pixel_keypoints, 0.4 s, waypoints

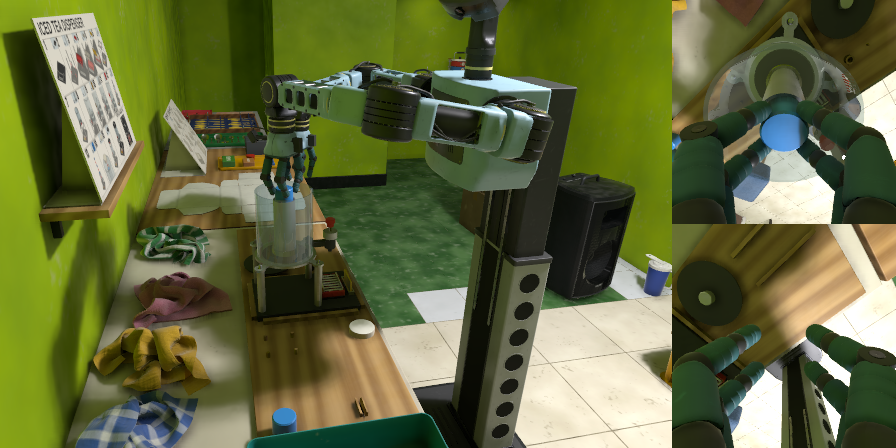R -108 -147 1485, -2 92 40, 46 -35 82, 36, tips 19 -26 132, 19 26 131, -19 26 131, -19 -26 131. L -121 -83 1163, -1 92 40, 46 -35 82, 19, tips 19 18 130, 19 -18 130, -19 -18 131, -19 19 130. Base. Camera 1484, 2 -92 -40

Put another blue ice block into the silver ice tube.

R462365500459427503467422498t500500500i500500500m500500500r500500500 L446376504450450498445454509t499489496i500516494m500517493r500482493 B500500500
